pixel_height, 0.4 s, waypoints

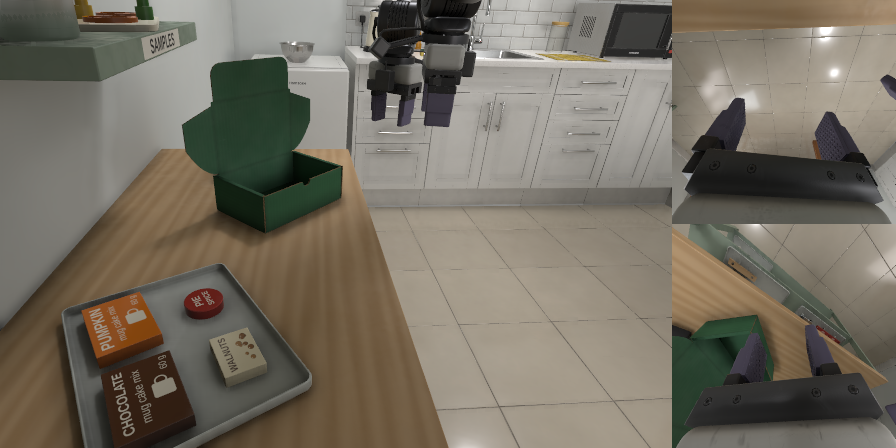R 119 210 872, 0 100 0, 79 0 -62, 50. L 167 159 705, 0 100 0, 13 0 99, 87. Base. Camera 402, 1 47 88, 100 -3 0

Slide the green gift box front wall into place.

R390115192 L434110243 B498511458
